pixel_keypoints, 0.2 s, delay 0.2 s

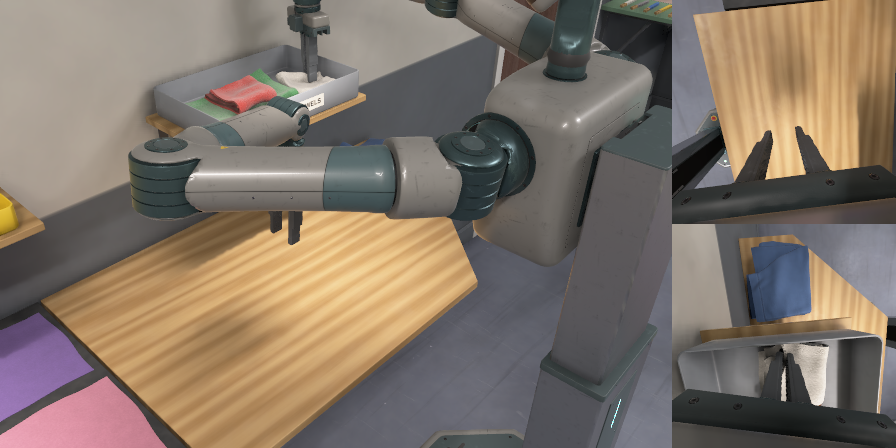R -66 -380 1697, 2 84 54, 54 44 -71, 7. L -105 16 1358, -5 80 60, -73 -44 53, 42. Base. Camera 1015, 0 -83 -56

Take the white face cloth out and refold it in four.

R470208504467274508476281499 L449437500438500500459520500 B500500500
